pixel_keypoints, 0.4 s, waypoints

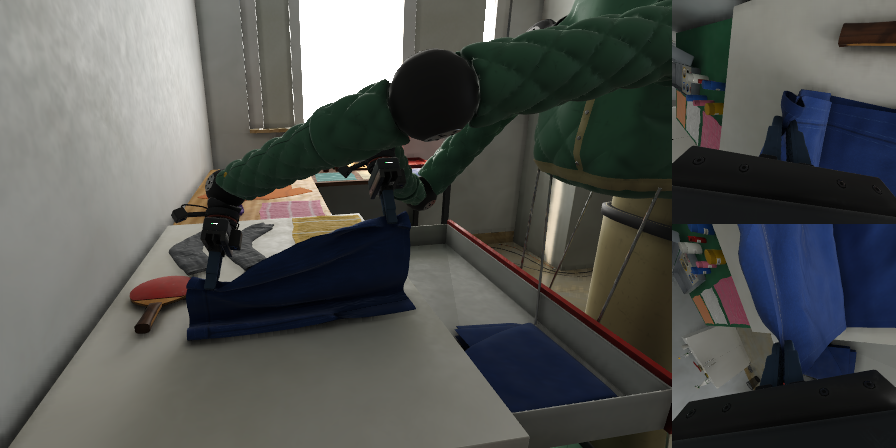R 117 -10 864, 11 93 -34, -11 36 93, 4. L -246 119 796, -5 93 -36, -11 35 93, 8. Base. Camera 1285, -2 -95 -32

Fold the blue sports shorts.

R538431571547496569546500560 L388508544379590531377586539 B500500500
